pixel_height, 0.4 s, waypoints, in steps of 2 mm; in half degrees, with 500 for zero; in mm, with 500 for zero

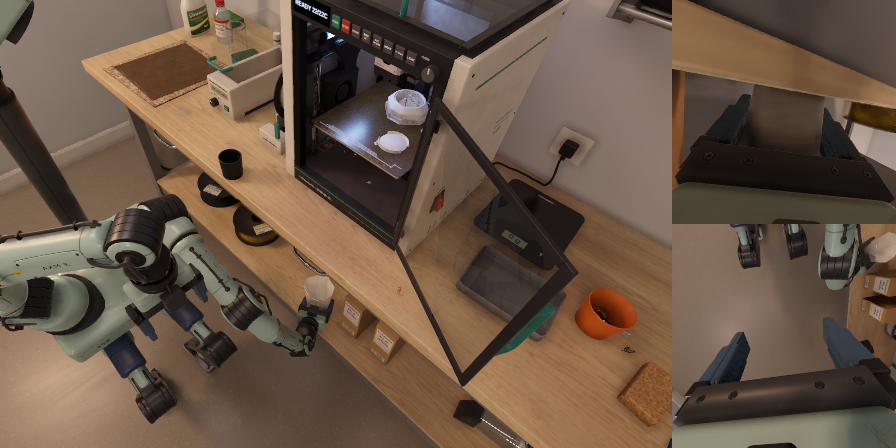R -245 673 329, 0 100 0, 68 0 73, 94. L 27 1281 690, 26 34 90, -96 0 27, 80. Camera 1558, 5 77 63, 100 -7 0

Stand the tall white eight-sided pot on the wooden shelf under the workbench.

L319300138500500500514
